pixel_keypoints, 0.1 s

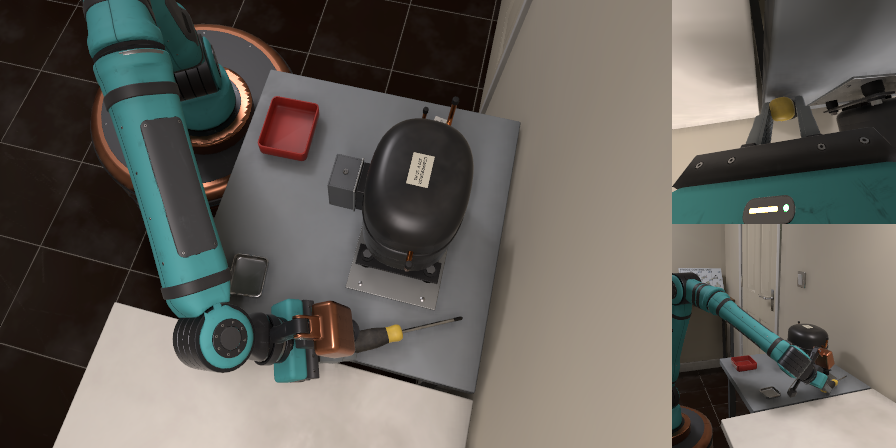R 15 184 828, 77 17 61, -9 -93 36, 31. Camera 864, -3 -37 -93

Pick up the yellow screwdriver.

R436650521500689515501645513
